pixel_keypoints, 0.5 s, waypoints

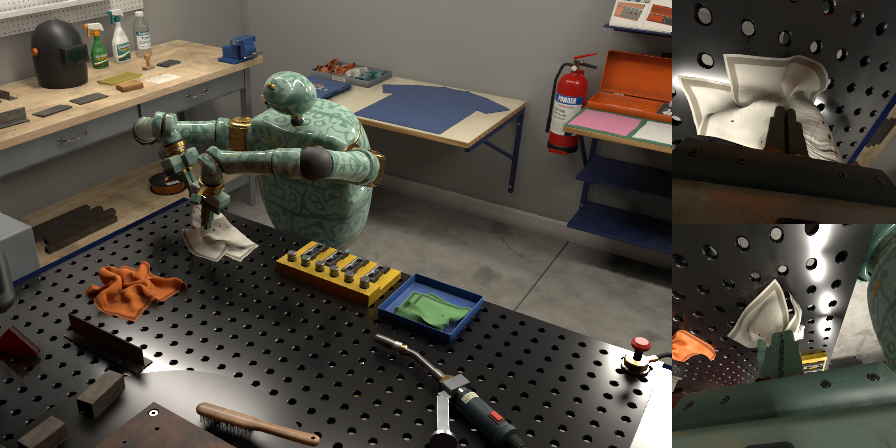R -419 -96 2076, 37 90 21, 53 -39 75, 3. L -375 0 2022, -21 80 57, -80 -47 37, 2. Base. Camera 1026, 1 -88 -47

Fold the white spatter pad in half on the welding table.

R341390499353449498360443501 L373450502367499502371502503 B500500500
